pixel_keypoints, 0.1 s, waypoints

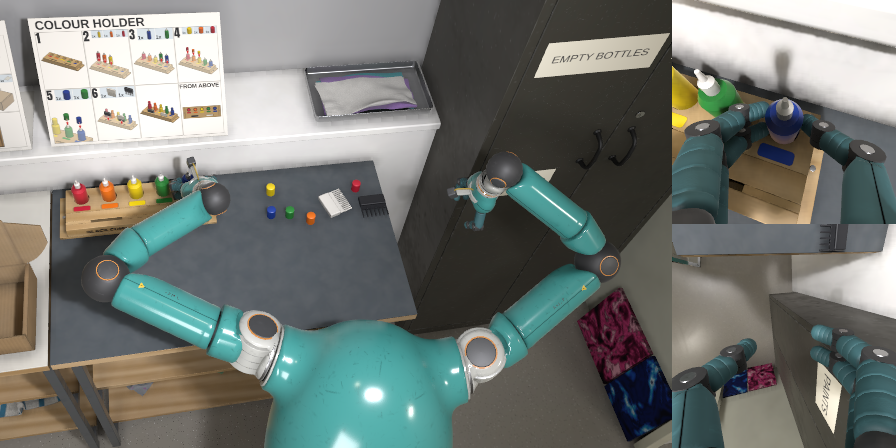R 300 -33 1637, -16 32 93, -16 -94 30, 53, tips 0 -36 145, 12 34 147, -12 34 147. L -369 -104 1780, -42 -20 88, 88 -32 34, 27, tips 0 23 145, 12 -21 146, -12 -22 147. Base. Camera 1526, 11 -55 -83

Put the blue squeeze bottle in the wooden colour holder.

R646449500630497501624457499t500501500i500500500m500500500 L365449500363432501344442499t500502500i500498500m500498500 B500500500
